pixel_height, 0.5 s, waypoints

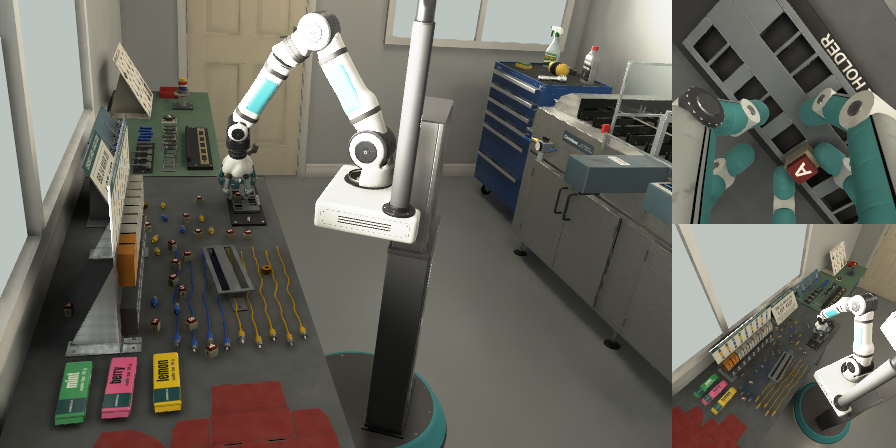R -262 838 1987, -3 96 27, 14 27 -95, 47, tips 0 -32 146, 30 -10 147, 19 25 146, -18 25 146, -31 -10 147. Base. Camera 883, 4 42 90, 100 -8 0

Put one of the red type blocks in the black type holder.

R236189046500501500517t500493500i507498500m503510500r495507501l494498500 B500501500
